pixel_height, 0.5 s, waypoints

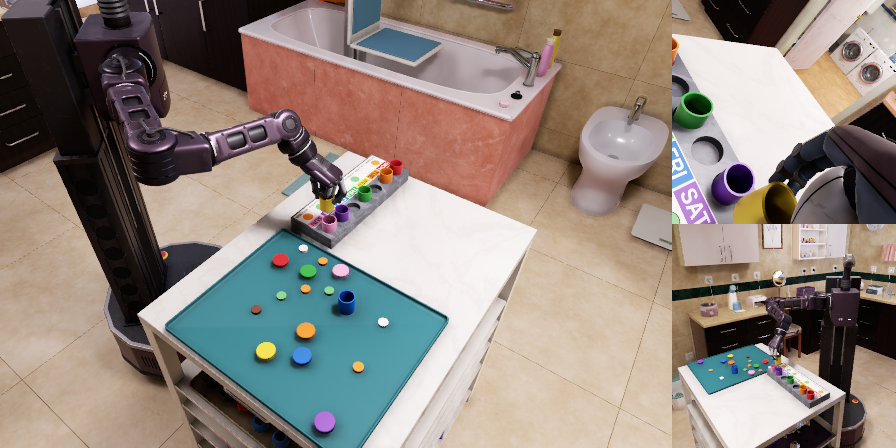R -8 709 876, 0 100 0, 97 1 -26, 28, tips 13 16 105, 20 57 105, 5 56 105, -8 34 48, -18 34 43. Base. Camera 823, 1 67 74, 100 -1 0

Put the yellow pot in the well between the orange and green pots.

R365172112500497500485t501517496i499493498m500491497r499501499l500500500
